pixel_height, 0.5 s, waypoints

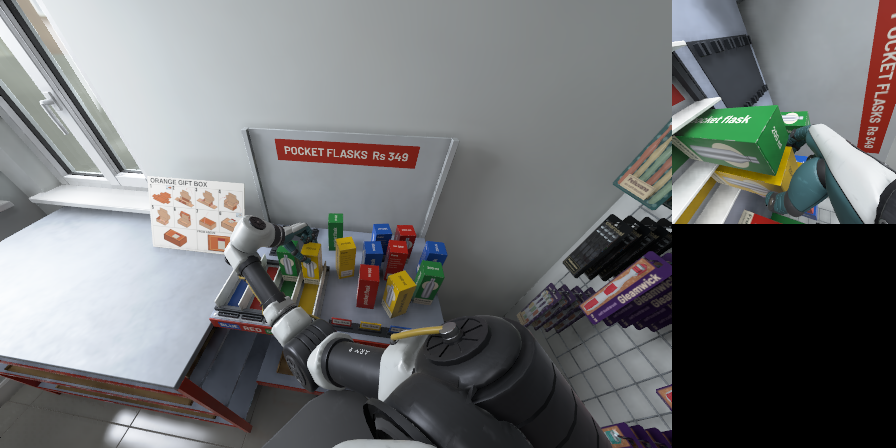R -82 535 491, 63 77 -9, 15 -1 99, 60, tips 15 9 125, 24 83 126, 6 84 126, -10 41 60, -22 40 54. Base. Head -40 40. Camera 674, 0 65 76, 100 0 0

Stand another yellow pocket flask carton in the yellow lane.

R309246161500499500499t500500500i500500500m500500500r500498503l500500503 B500500500 E501500
